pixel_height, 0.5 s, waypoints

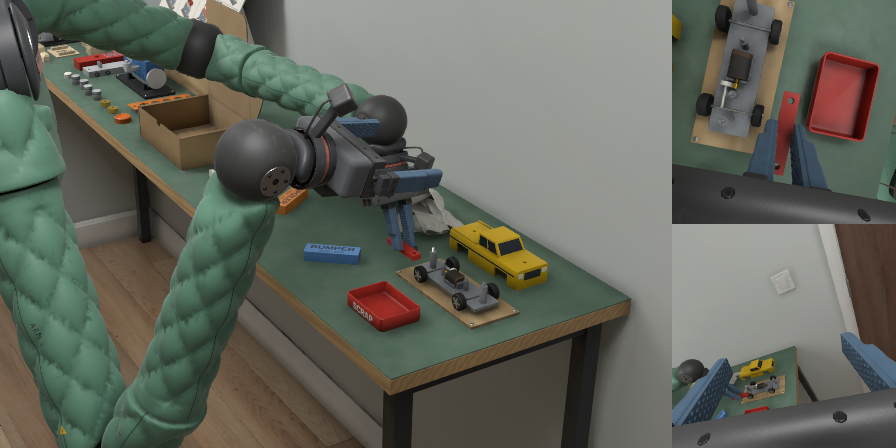R 75 493 1230, 77 20 61, 57 21 -79, 110. L 116 847 1706, 19 93 -31, -86 1 -51, 15. Base. Camera 935, 0 43 90, 100 0 0

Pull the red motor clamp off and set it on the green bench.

R398152442500500500500 L344258045501500501486 B500500500
